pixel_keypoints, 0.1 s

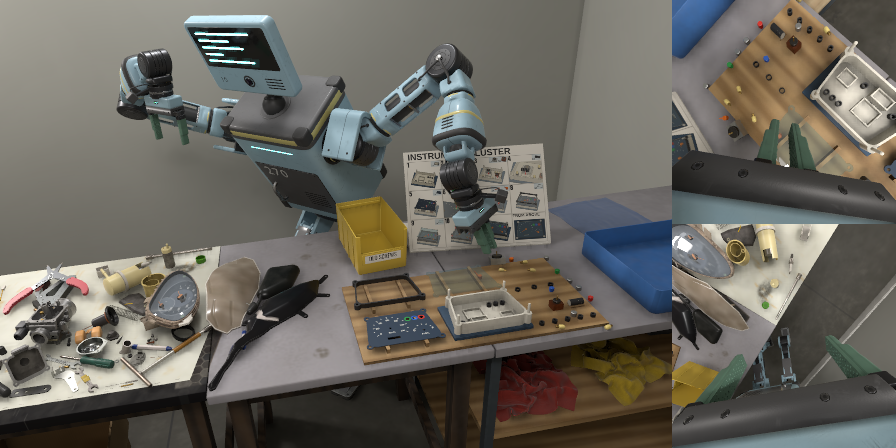R -475 -250 1468, 7 89 46, -81 -22 55, 110. L 387 57 1286, 44 85 29, -71 53 -47, 15. Base. Camera 792, -7 -89 -46

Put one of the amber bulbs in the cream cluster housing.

R327308500 L633477531653540521658527525 B500500500
